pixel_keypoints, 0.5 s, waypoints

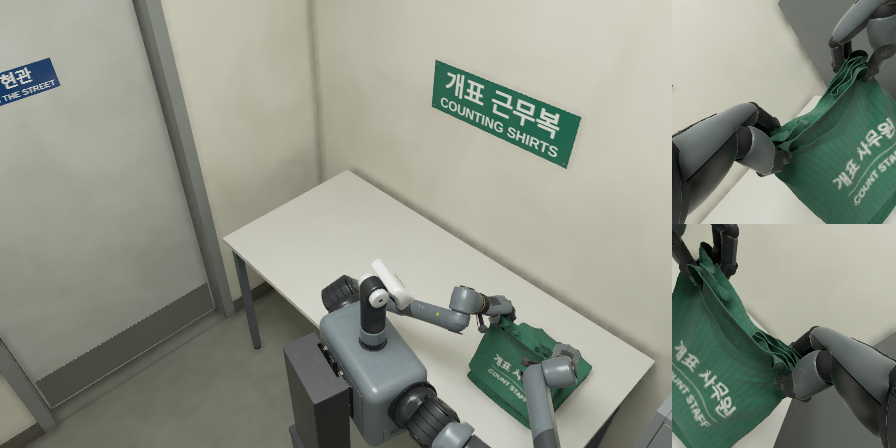R 642 415 1622, 15 61 78, 53 -71 46, 4, tips 17 40 122, 25 60 125, 6 61 125, -13 54 121. L 513 310 1719, 25 67 70, -90 43 -9, 2, tips 16 -44 121, 25 -62 125, 6 -63 124, -13 -57 121. Base. Camera 1668, -4 -75 -65

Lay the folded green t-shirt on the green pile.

R737671578726712563728706562t503524489i498483493m500489495r500500500 L687612571677649564680647564t504480490i499517494m500507497r500499500
